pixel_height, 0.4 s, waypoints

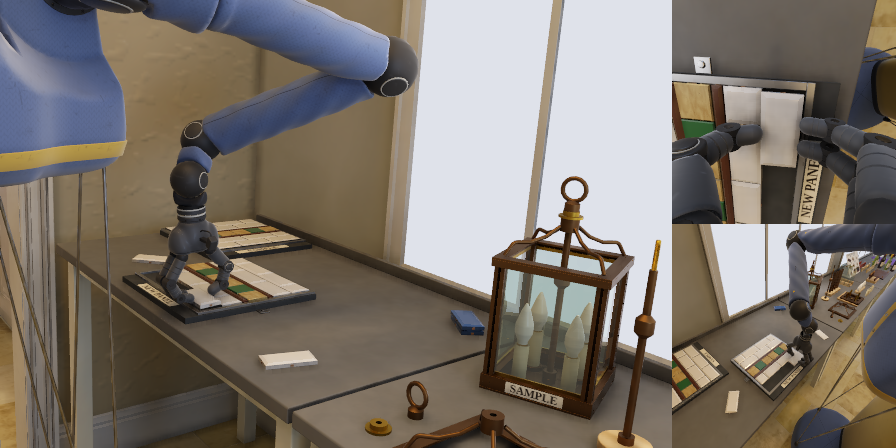R -270 522 1507, 8 99 6, -78 10 -62, 41, tips 0 -37 160, 15 27 159, -15 27 159. Base. Camera 553, 1 22 98, 100 -6 0

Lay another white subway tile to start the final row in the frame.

R197298027500500499485t500507497i500494497m500495498 B500500500
